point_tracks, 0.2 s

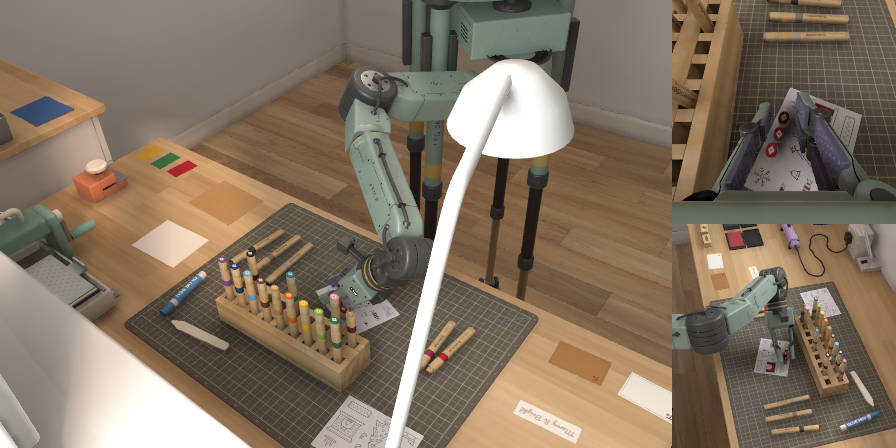R -4 129 1175, -51 30 81, 62 -52 58, 28. Camera 871, -7 -78 -62
0: (367.3, 276.2, 1.078)
1: (324.8, 298.3, 1.161)
2: (340.5, 283.6, 1.189)

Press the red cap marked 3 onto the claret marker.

0: (367.5, 279.0, 1.083)
1: (325.1, 301.0, 1.165)
2: (340.7, 286.2, 1.194)
